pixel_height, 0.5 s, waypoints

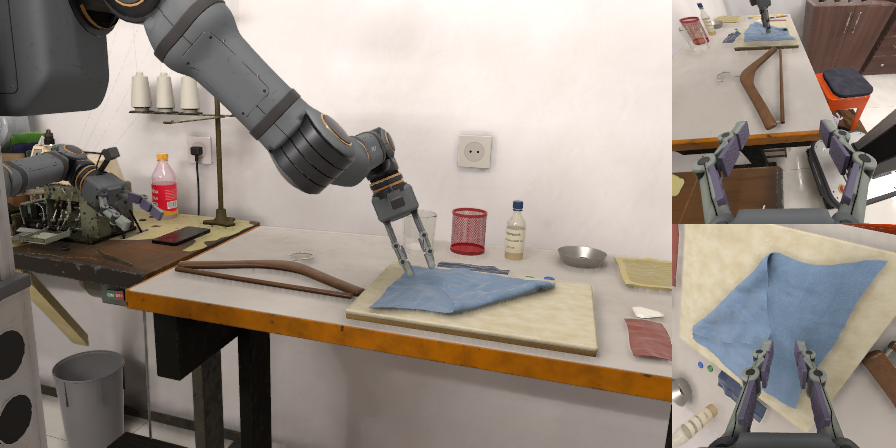R 158 339 1082, 38 91 -18, -92 39 -2, 29. L -406 302 1248, 81 47 -36, -41 0 -91, 90. Camera 408, 0 24 97, 100 -1 0

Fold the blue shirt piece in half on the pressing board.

R436262068548552514503 L142219107
